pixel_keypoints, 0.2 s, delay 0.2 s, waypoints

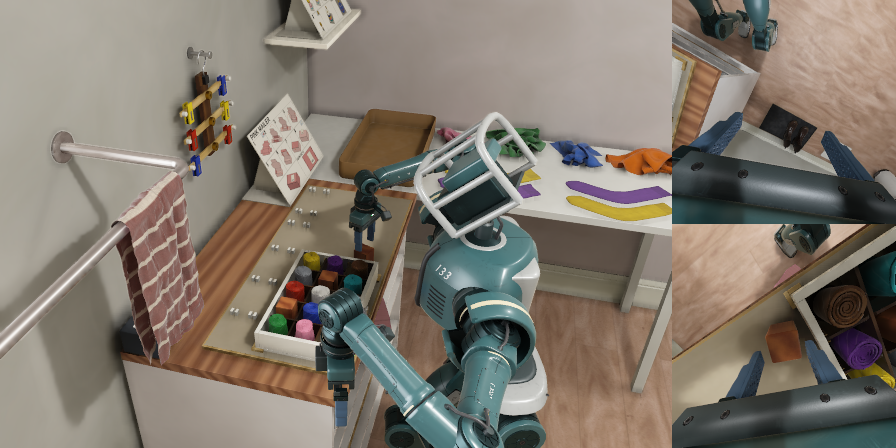R 88 55 1959, 0 84 54, -57 44 -69, 58. L 9 321 1201, 1 84 55, 2 55 -84, 110. Base. Camera 1210, 0 -84 -54

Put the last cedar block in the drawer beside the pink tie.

R527485506534525505520542506 L503682501504792500503714500 B500500500
